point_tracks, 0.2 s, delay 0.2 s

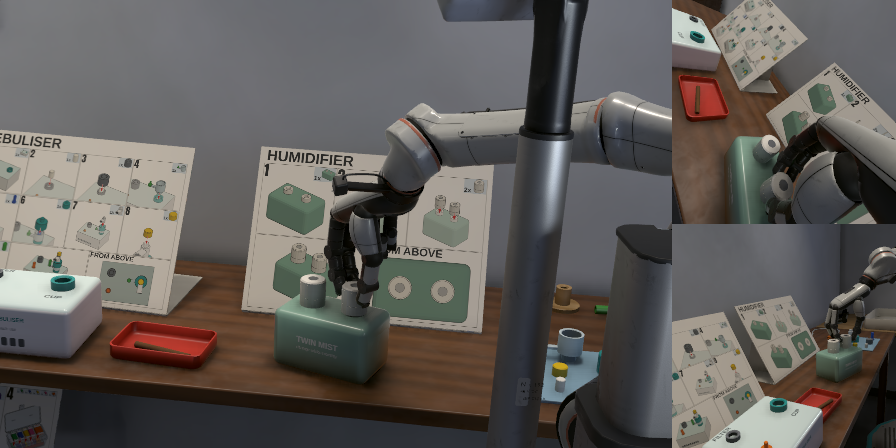R 29 97 1489, -4 95 31, -42 -30 86, 30, tips 22 39 176, 34 90 178, 9 90 177, -14 58 91, -30 56 82. Camera 688, 5 -95 -31
0: (358.1, 211.7, 1.452)
1: (361.5, 292.8, 1.468)
2: (347.1, 281.0, 1.511)
3: (0.022, 0.039, 0.176)
4: (0.034, 0.090, 0.178)
5: (0.009, 0.090, 0.177)
6: (-0.014, 0.058, 0.091)
7: (-0.030, 0.056, 0.082)

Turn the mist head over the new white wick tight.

0: (357.8, 211.1, 1.453)
1: (355.8, 290.7, 1.473)
2: (352.2, 282.0, 1.506)
3: (0.024, 0.065, 0.168)
4: (0.032, 0.077, 0.174)
5: (0.009, 0.078, 0.172)
6: (-0.015, 0.058, 0.085)
7: (-0.030, 0.058, 0.077)
